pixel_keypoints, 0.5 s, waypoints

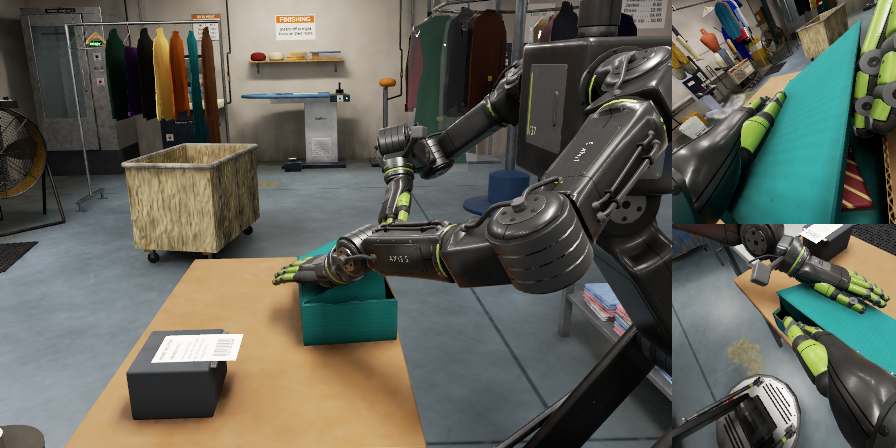R 169 36 1045, 61 79 -9, -74 52 -43, 28, tips 56 104 74, 26 142 99, 5 151 104, -18 145 98, -40 123 85. L -18 145 1013, 1 80 60, 68 43 -59, 30, tips 58 -103 75, 27 -143 97, 5 -153 102, -18 -145 97, -40 -123 85. Base. Camera 458, -2 -96 -28

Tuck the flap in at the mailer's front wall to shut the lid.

R558446501605510502588531500t500500500i500502497m501505494r500502497l500500499 L497562508493649504475620506t497500502i501500500m499500501r500500501l500500500 B500500500
